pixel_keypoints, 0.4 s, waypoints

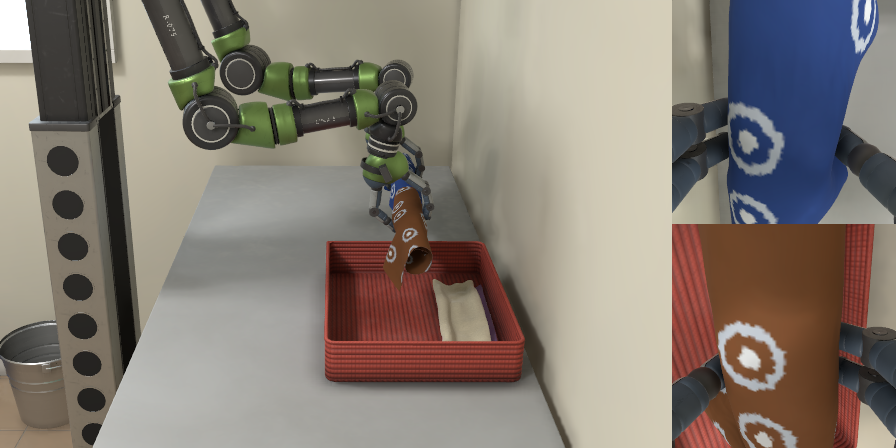R 145 -12 1666, 44 84 33, 90 -41 -16, 51, tips 0 -34 145, 12 35 147, -12 34 146. L 155 -108 1951, 39 86 34, -92 36 14, 53, tips 0 34 145, 12 -36 147, -12 -36 147. Base. Camera 1587, 0 -93 -37

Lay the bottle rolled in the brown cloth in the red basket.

R546411500558497499584479500t500521494i500482496m500483496 L546359500554435499577422500t500479494i500519497m500519497 B501481500
